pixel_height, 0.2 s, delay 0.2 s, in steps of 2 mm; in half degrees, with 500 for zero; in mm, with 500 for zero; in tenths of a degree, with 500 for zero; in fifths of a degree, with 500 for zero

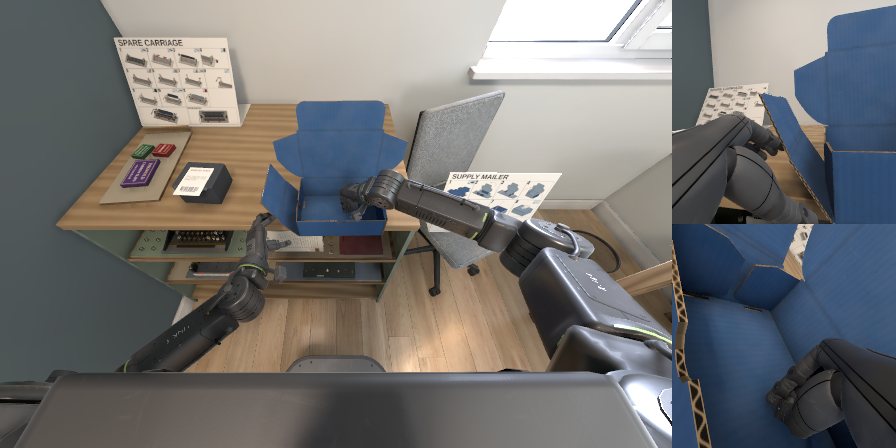R 33 526 432, -5 100 8, -62 -10 78, 0, tips 11 35 100, 19 39 105, 2 39 104, -11 42 102, -23 44 92. L -144 484 325, 43 58 69, 48 50 -72, 67, tips 12 -2 106, 17 -80 107, 4 -83 105, -11 -84 102, -23 -82 89. Base. Head 0 54. Camera 1340, 0 81 58, 100 0 0

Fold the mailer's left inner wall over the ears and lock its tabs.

R346209405500500500501t499501500i501503501m500503502r500500500l500500500 L286217443506521529510t500507499i501494497m500498500r500498500l499498498 B500500500 E500499
